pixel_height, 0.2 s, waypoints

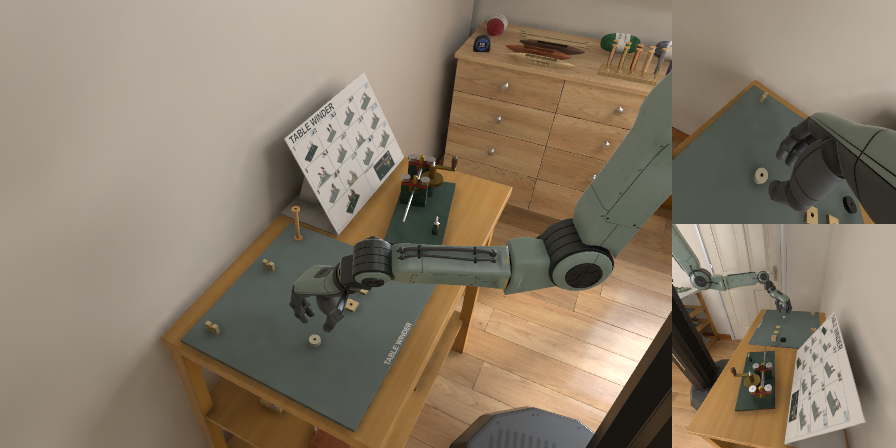R -58 899 708, 0 100 0, -81 0 59, 34, tips 20 30 148, 30 82 150, 8 83 150, -14 49 79. Base. Camera 976, -1 66 75, 100 2 0

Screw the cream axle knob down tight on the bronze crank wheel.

R314329052500500500499t500500500m500500500r500500499 B500500500
